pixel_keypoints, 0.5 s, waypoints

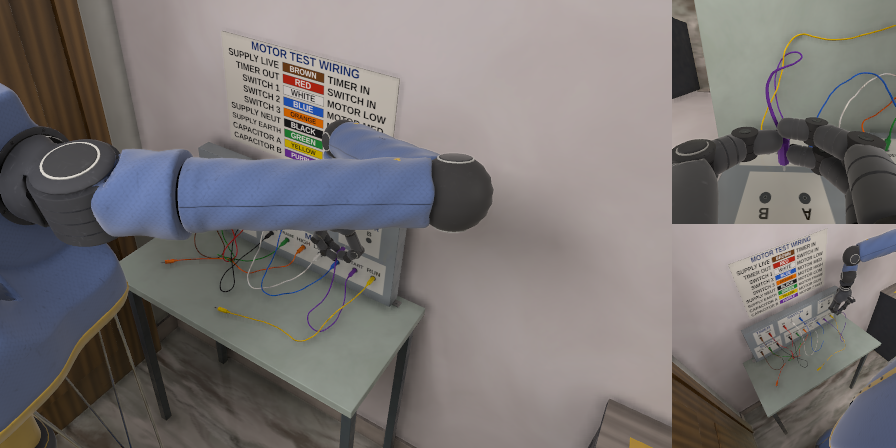R 4 83 1445, 1 74 67, -83 -37 42, 0, tips 0 -13 159, 15 3 159, -15 14 161. Camera 1178, 3 -79 -61

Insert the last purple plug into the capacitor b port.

R520490532523542529517537530t500519487i500486490m500482489
